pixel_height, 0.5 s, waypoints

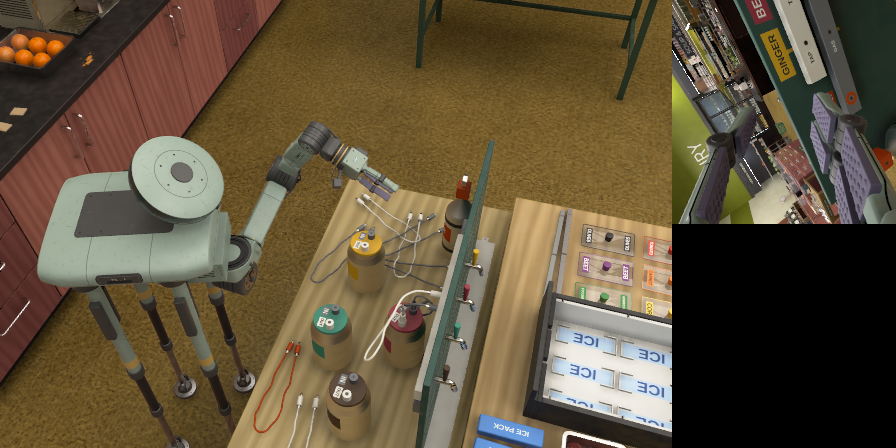R 94 1274 1260, 81 44 -38, -21 83 51, 50. Base. Camera 1822, -3 75 67, 100 4 0

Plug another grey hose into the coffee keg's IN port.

R373199401512486520500 B500500500
